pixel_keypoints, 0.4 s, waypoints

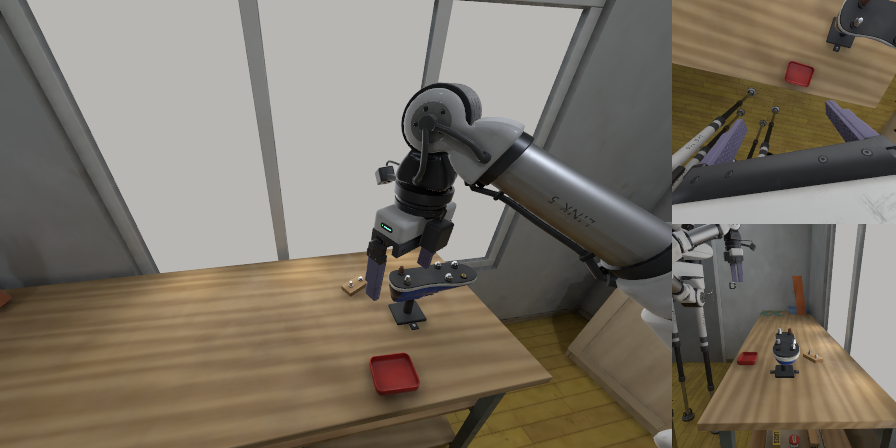R 103 79 360, -4 85 53, 81 -28 51, 110. Base. Camera 627, 0 -87 -49

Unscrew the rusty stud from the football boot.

R582472497533599498589550498 B513525503
